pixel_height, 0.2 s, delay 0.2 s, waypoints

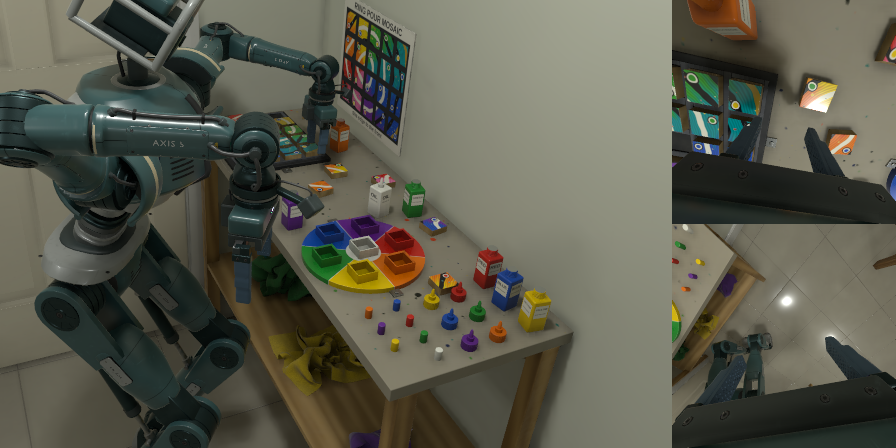R -76 623 856, 0 100 0, -15 0 -99, 110. L 7 847 1752, -5 100 -1, 43 1 -90, 60. Base. Camera 923, 4 53 85, 100 -7 0

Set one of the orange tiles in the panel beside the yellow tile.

R253269301 L335154058502501495500 B500500500
